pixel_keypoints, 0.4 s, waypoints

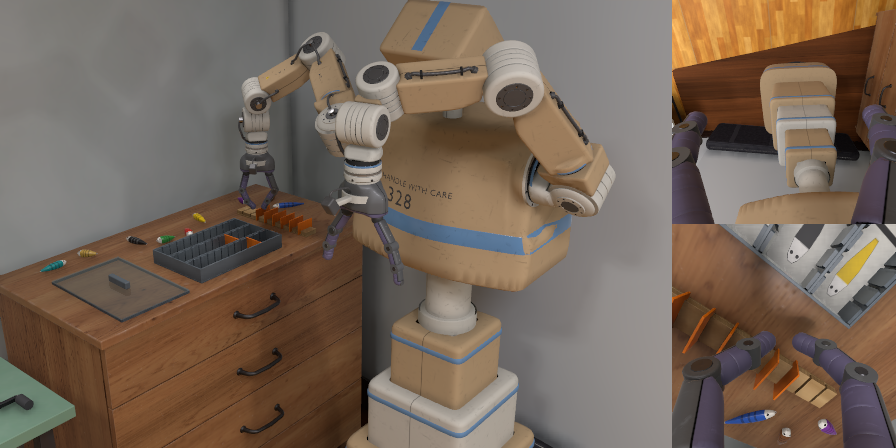R -209 -54 2180, 0 93 37, -100 -4 8, 13, tips 0 -15 146, 0 15 147. L 43 66 1322, 1 93 38, -76 -24 61, 126, tips 0 75 146, 0 -74 147. Base. Camera 856, 0 -93 -38

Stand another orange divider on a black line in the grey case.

R423398533430461529419456537t500499500i500500500 L525456500492541500561577500 B500500500
